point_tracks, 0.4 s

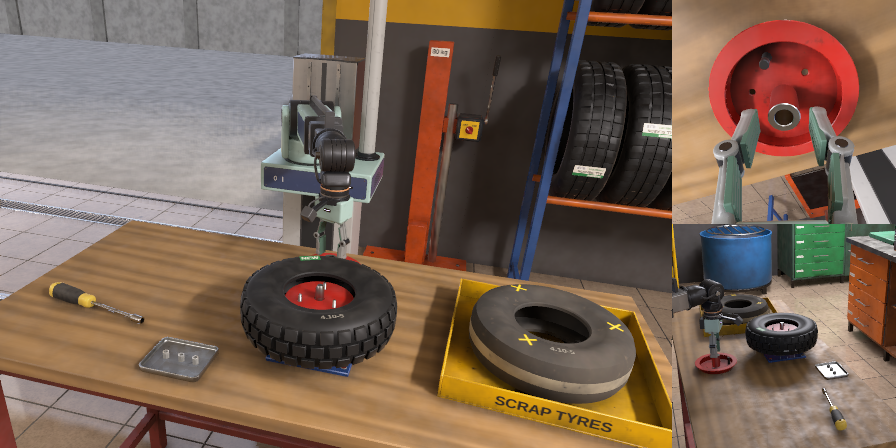R -11 63 1192, -6 92 39, -84 -26 49, 44. Base. Camera 586, 5 -92 -39
0: (333.0, 201.5, 1.145)
1: (341.9, 254.2, 1.177)
2: (318.7, 246.2, 1.208)
base: (0.000, 0.000, 0.000)

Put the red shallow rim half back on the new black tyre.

0: (332.1, 215.6, 1.159)
1: (340.9, 267.3, 1.191)
2: (318.0, 259.1, 1.222)
